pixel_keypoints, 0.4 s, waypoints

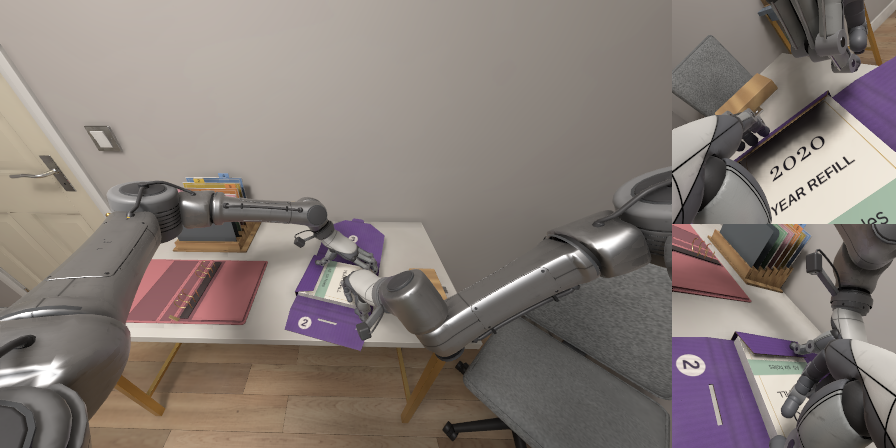R 45 206 561, -6 73 68, -48 -62 62, 8, tips 17 33 122, 18 69 124, 6 46 80, -11 44 71. L 24 156 707, 1 82 58, -96 -15 23, 104, tips 6 39 115, 25 -143 112, 6 -142 113, -11 -143 108. Base. Camera 556, 0 -81 -58

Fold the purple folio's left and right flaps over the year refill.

R527563550525613535515600534t499499500i499501500m500500500r500500499 L506529503487566502525578503t500500500i500500500m501501500r500500500 B500500500
